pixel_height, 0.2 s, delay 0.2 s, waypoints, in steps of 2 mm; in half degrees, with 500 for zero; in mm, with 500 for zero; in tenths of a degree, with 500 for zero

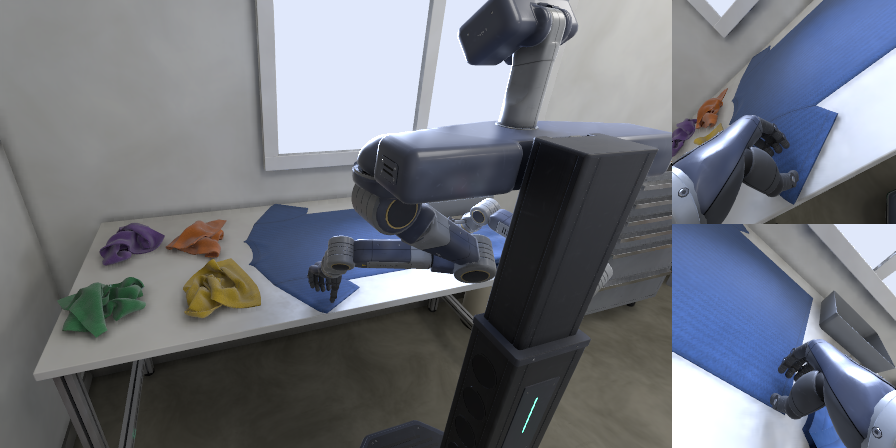R 414 661 1112, -1 100 2, -33 -3 94, 32, tips 15 23 125, 21 70 125, 4 70 126, -12 71 122, -27 73 109. L 7 660 853, 0 100 2, 33 2 -94, 36, tips 15 -21 124, 21 -72 125, 4 -72 125, -12 -73 122, -27 -75 109. Base. Camera 1491, 2 46 89, 100 -4 0

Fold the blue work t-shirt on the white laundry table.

R445250413500500500501t500500500i500500500m500500500r500500500l500500500 L328292415500500500501t500500500i500500500m500500500r500500500l500501499 B500500500
